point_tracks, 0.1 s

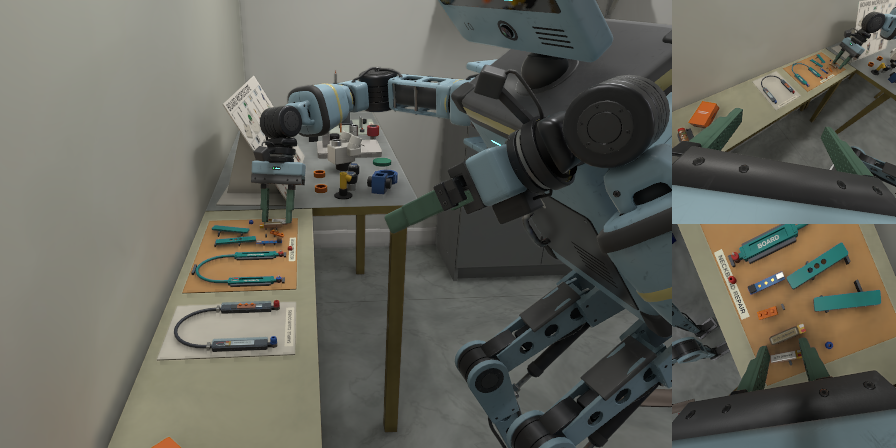R -130 -15 1223, -5 100 5, -99 -5 12, 42. L 104 -17 612, -64 34 69, 66 -22 72, 110. Base. Camera 504, -1 -91 -41
0: (278.2, 161.7, 1.218)
1: (289.7, 217.0, 1.220)
2: (262.2, 215.6, 1.227)
10: (524.1, 162.7, 0.528)
11: (458.9, 197.0, 0.658)
12: (394.4, 220.3, 0.565)
base: (0.000, 0.000, 0.000)

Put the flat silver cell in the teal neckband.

0: (276.9, 153.2, 1.204)
1: (287.8, 209.0, 1.205)
2: (262.0, 207.9, 1.211)
10: (524.2, 162.7, 0.528)
11: (458.9, 197.0, 0.658)
12: (394.5, 220.2, 0.565)
